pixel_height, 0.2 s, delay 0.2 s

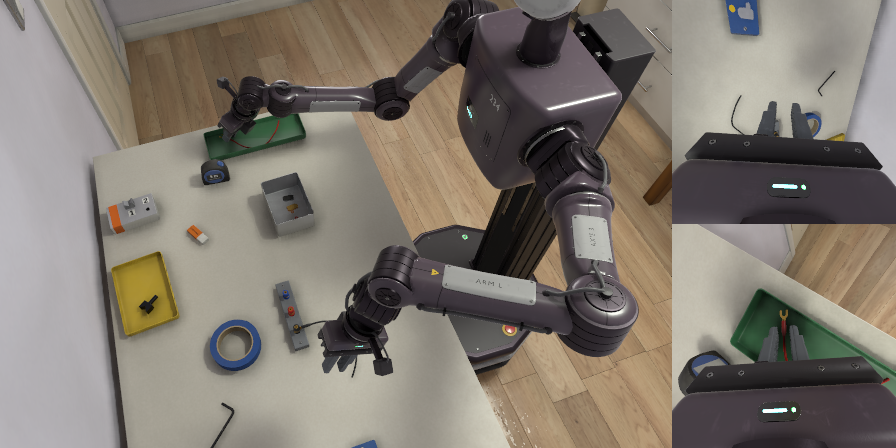R -326 1171 1037, -45 89 12, 56 17 81, 16. L -23 1009 322, -36 91 -22, -89 -40 -20, 21. Base. Camera 1199, -2 85 53, 100 2 0

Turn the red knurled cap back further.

R228124070500500500500 L334364190500500500500 B500500500
